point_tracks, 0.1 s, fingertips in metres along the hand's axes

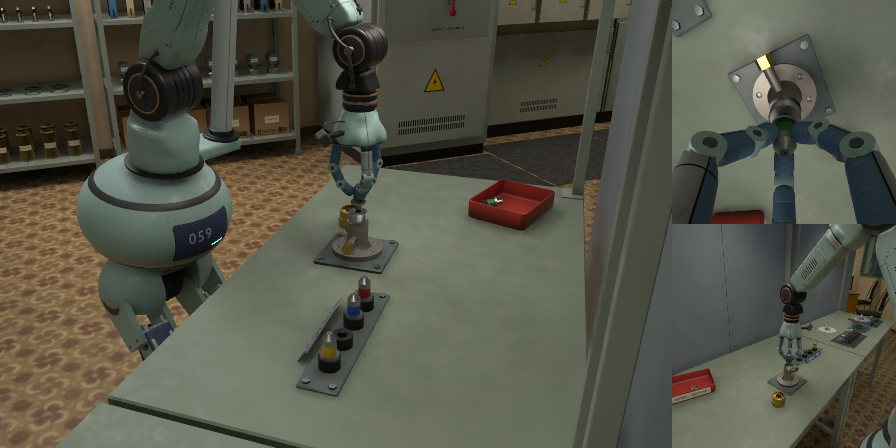R 41 -63 1154, 0 91 41, -28 -39 88, 14, tips 0 -14 146, 13 8 146, -13 8 146. Base. Camera 546, 0 -91 -41
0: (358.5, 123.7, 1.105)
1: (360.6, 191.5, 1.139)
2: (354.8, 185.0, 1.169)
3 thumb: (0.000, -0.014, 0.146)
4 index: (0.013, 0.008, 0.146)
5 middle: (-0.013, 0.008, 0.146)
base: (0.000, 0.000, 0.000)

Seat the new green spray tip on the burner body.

0: (358.5, 126.5, 1.107)
1: (359.3, 192.7, 1.147)
2: (355.9, 188.9, 1.165)
3 thumb: (0.000, -0.003, 0.140)
4 index: (-0.001, -0.001, 0.137)
5 middle: (0.001, -0.001, 0.137)
